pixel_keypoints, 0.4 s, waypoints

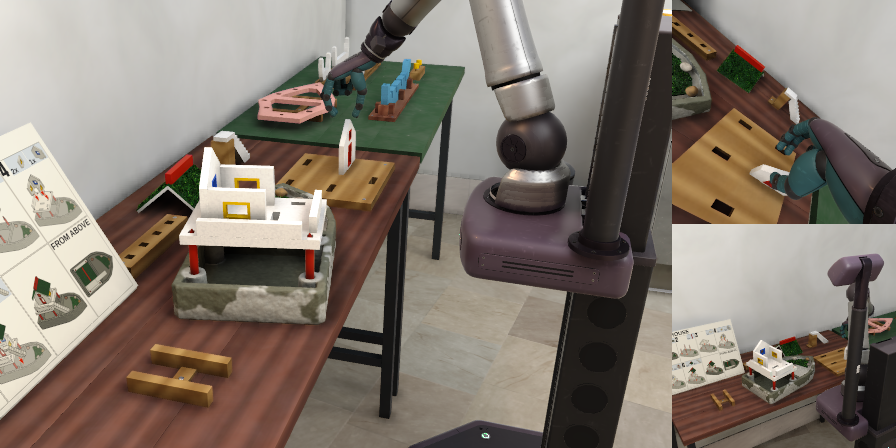R 19 -253 1611, -1 90 43, -97 -11 21, 34, tips 15 22 124, 24 71 125, 7 71 125, -10 40 66, -21 39 59. Camera 635, 1 -90 -43

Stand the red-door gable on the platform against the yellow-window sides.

R511249537520328536501326536t500500500i500500500m500500500r500500500l500500500
